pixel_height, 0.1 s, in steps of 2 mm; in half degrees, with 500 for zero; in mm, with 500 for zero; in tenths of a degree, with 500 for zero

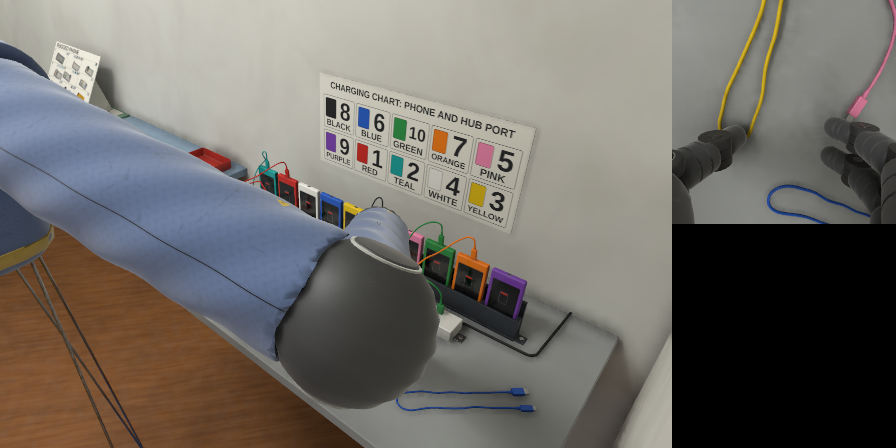R 89 779 692, 19 98 10, 85 -21 47, 72, tips 0 -47 177, 15 47 178, -15 47 178. Base. Camera 1661, 0 54 84, 100 -1 0

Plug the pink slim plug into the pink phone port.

R380371439500499498504t500496501i500500500m500500501
